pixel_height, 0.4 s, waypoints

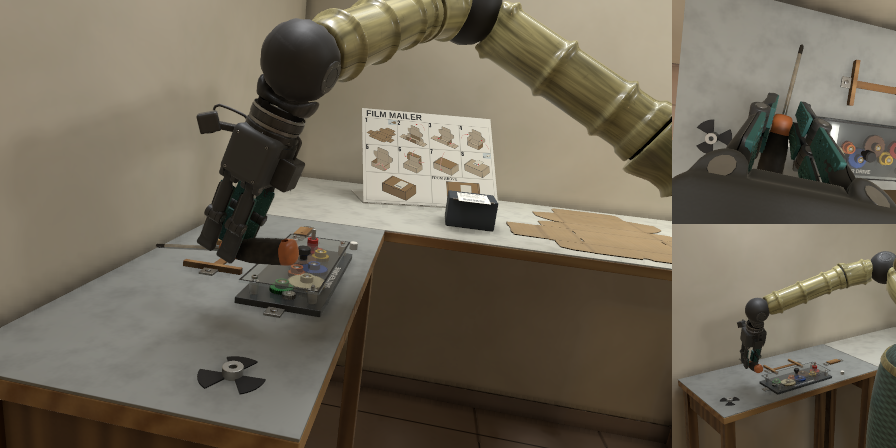R -120 182 597, -34 93 13, 33 -1 94, 26. Base. Camera 293, 2 25 97, 100 -9 0

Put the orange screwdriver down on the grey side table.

R198277061503486509474 B499500500
